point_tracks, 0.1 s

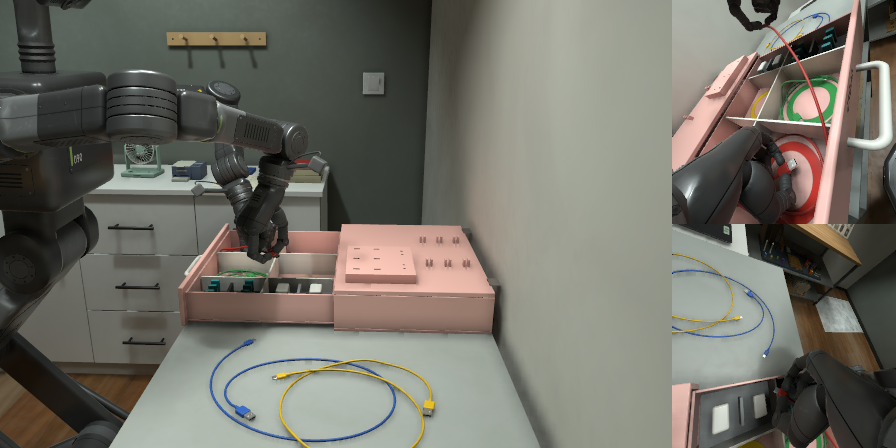R -120 64 1092, 18 86 47, -66 46 -59, 1, tips 18 35 106, 20 57 107, 6 45 63, -10 43 56, -22 42 51. L -197 85 1377, -2 93 36, -69 -28 67, 4, tips 18 -33 106, 18 -60 108, 7 -45 63, -10 -43 56, -22 -42 51. Base. Camera 1324, 0 -95 -31
0: (255.7, 200.9, 1.035)
1: (275.2, 254.3, 1.098)
2: (267.1, 259.7, 1.086)
3: (0.018, 0.035, 0.106)
4: (0.020, 0.057, 0.107)
5: (0.006, 0.045, 0.063)
6: (-0.010, 0.043, 0.056)
7: (-0.022, 0.042, 0.051)
10: (250.8, 211.2, 1.334)
11: (249.2, 257.1, 1.386)
12: (255.2, 260.3, 1.369)
13: (0.018, -0.033, 0.106)
14: (0.018, -0.060, 0.108)
15: (0.007, -0.045, 0.063)
16: (-0.010, -0.043, 0.056)
17: (-0.022, -0.042, 0.051)
base: (0.000, 0.000, 0.000)

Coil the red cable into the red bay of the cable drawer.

0: (255.7, 200.9, 1.035)
1: (275.0, 254.4, 1.098)
2: (267.3, 259.6, 1.086)
3: (0.019, 0.044, 0.101)
4: (0.021, 0.048, 0.103)
10: (250.8, 211.2, 1.334)
11: (249.1, 257.0, 1.386)
12: (255.3, 260.4, 1.369)
13: (0.018, -0.032, 0.106)
14: (0.018, -0.061, 0.108)
15: (0.007, -0.044, 0.063)
16: (-0.010, -0.044, 0.056)
17: (-0.021, -0.041, 0.051)
